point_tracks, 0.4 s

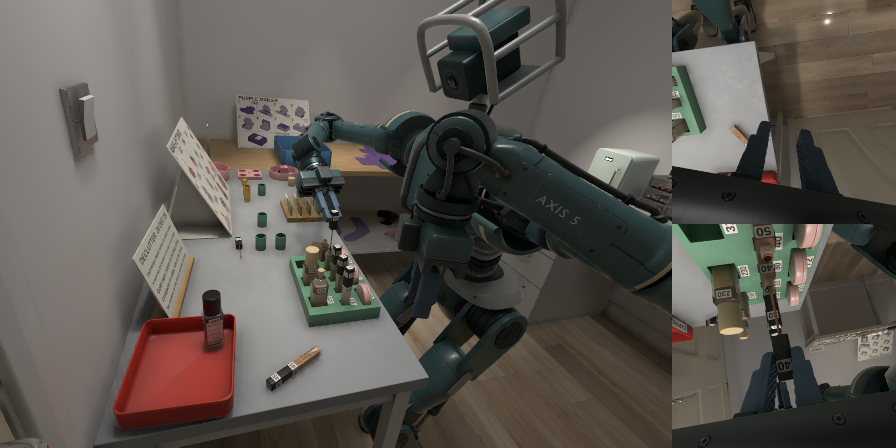R -9 -20 799, 33 84 -43, 88 -11 45, 17. L 110 99 449, -11 89 44, -5 43 -90, 28. Base. Camera 1305, 11 -90 -43
0: (315.8, 174.6, 0.851)
1: (324.2, 215.4, 0.791)
2: (338.2, 213.8, 0.808)
10: (440.5, 215.9, 0.396)
11: (421.4, 310.3, 0.427)
12: (415.3, 287.0, 0.470)
base: (0.000, 0.000, 0.000)

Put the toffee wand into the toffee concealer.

0: (315.1, 178.6, 0.855)
1: (324.4, 219.4, 0.796)
2: (336.4, 218.0, 0.811)
10: (440.8, 216.0, 0.396)
11: (421.4, 310.3, 0.427)
12: (415.3, 287.0, 0.470)
